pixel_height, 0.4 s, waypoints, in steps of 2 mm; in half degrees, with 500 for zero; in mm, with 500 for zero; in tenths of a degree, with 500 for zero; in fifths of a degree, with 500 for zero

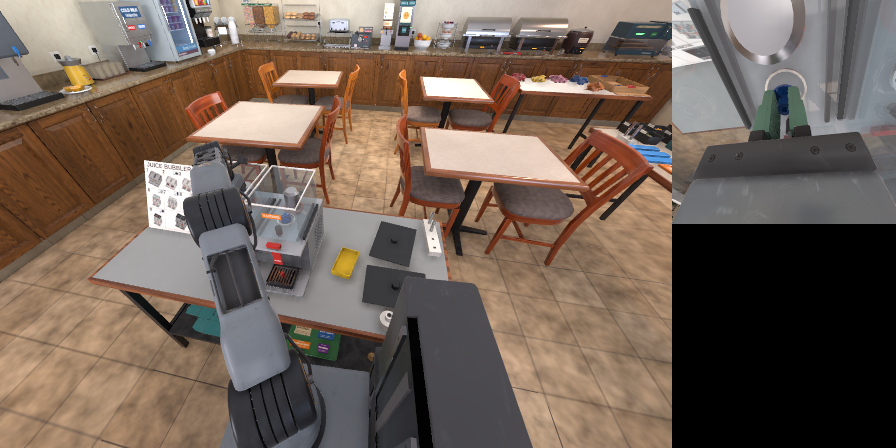R -346 516 677, 4 98 21, 98 0 -19, 14. Base. Head -83 43. Camera 1529, 0 68 73, 100 0 0

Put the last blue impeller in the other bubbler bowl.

R237205492500500500486 B500500500
